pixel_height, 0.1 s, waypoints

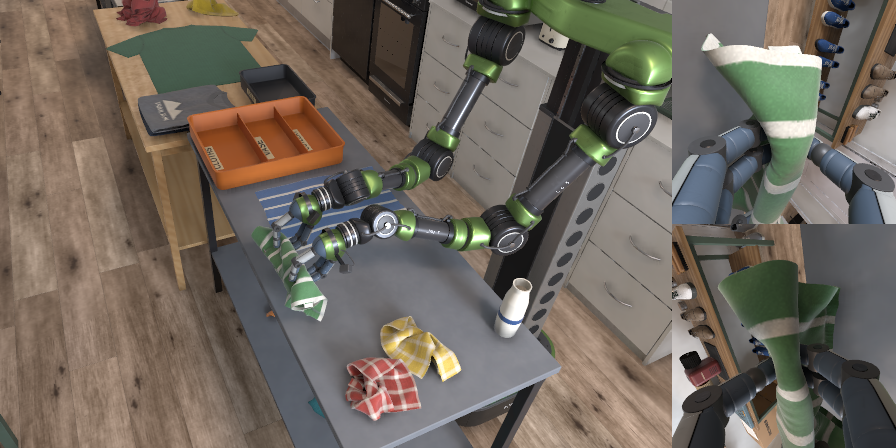R -91 957 1014, -57 74 -35, 71 66 24, 3, tips 0 -9 142, 12 9 145, -12 13 146. L -38 956 901, -63 75 -22, -64 -66 -41, 9, tips 0 18 145, 12 -9 144, -12 -7 146. Base. Camera 1083, 4 65 76, 100 -5 0

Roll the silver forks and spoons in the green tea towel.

R279244126500500500497t500517492i500485493m500482492 L298277126500500500491t500477489i500514493m500519490 B500500500
